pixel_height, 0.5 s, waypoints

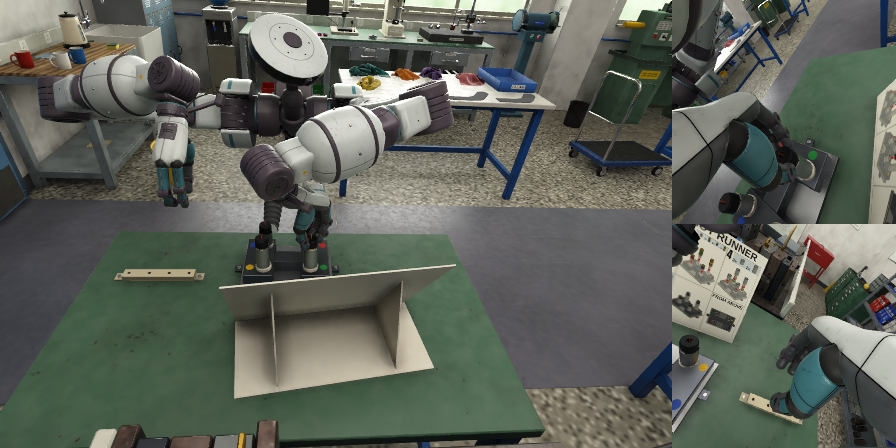R -327 474 751, 0 100 0, -2 0 -100, 40, tips 21 28 154, 34 87 155, 9 88 154. L -26 571 727, -1 100 1, -59 0 -81, 22, tips 22 -36 153, 34 -79 154, 8 -78 154. Base. Camera 717, 4 58 81, 100 -6 0

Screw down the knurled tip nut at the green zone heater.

R182192243500500500499t499500499i501500499m500500500 L310237147499485499503t500502500i500499500m500499500 B500500500
